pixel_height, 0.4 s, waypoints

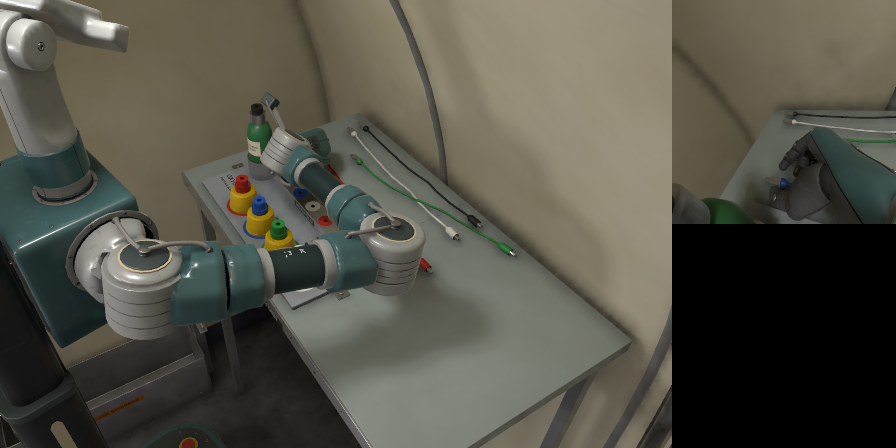R -82 750 1071, -38 68 63, 85 0 52, 13, tips 15 27 124, 16 65 125, 6 43 74, -10 40 66, -21 39 59. Base. Camera 794, 0 67 74, 100 0 0

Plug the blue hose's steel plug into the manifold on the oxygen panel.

R297151029499500501501t500500500i500502500m500500501r500501501l500500500
